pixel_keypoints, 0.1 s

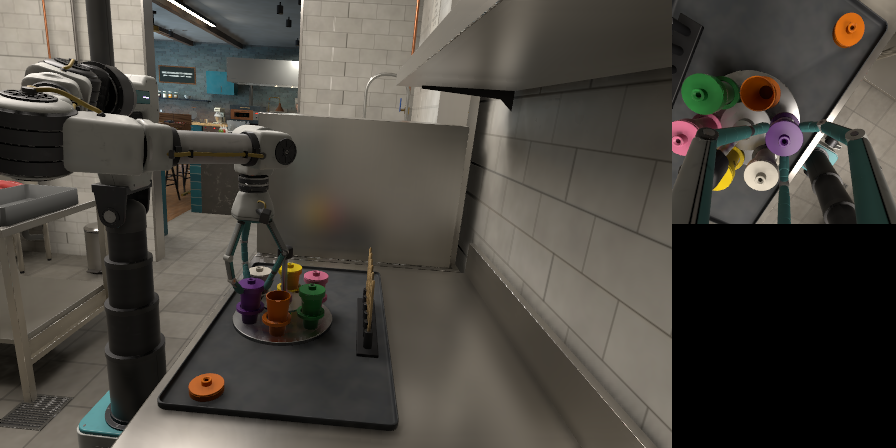R -180 128 858, -7 96 26, -100 -8 3, 51, tips 0 -31 199, 27 16 199, -28 17 199. Base. Camera 462, 6 -96 -26

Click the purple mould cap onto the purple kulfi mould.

R417513504428595504403591503t500533489i458475482m542475482 B500500500
